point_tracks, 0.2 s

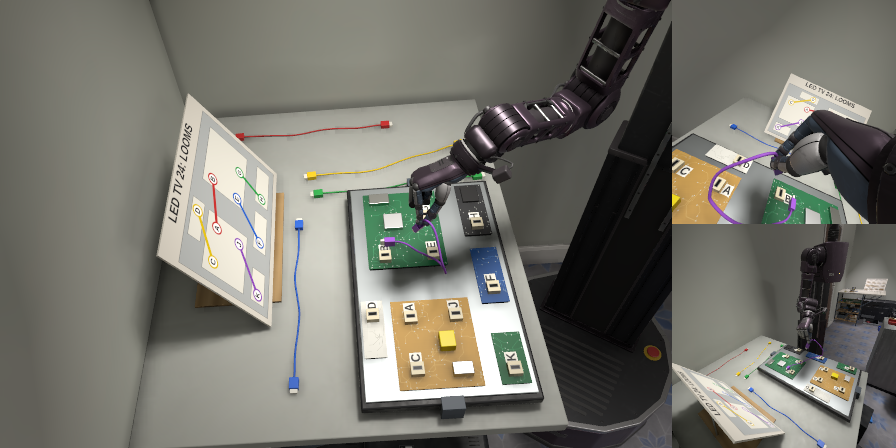R 149 -9 1020, -14 85 51, -99 -11 -8, 0, tips 13 31 105, 14 43 105, 5 38 53, -9 36 47, -18 35 43. Base. Camera 1040, -6 -62 -78
0: (436.5, 154.8, 0.958)
1: (426.6, 218.3, 1.021)
2: (415.3, 217.0, 1.019)
3: (0.013, 0.031, 0.105)
4: (0.014, 0.043, 0.105)
5: (0.005, 0.038, 0.053)
6: (-0.009, 0.036, 0.047)
7: (-0.018, 0.035, 0.043)
base: (0.000, 0.000, 0.000)

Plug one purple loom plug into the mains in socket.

0: (441.5, 127.6, 0.947)
1: (427.0, 197.5, 0.992)
2: (415.8, 195.6, 0.987)
3: (0.014, 0.044, 0.101)
4: (0.016, 0.032, 0.101)
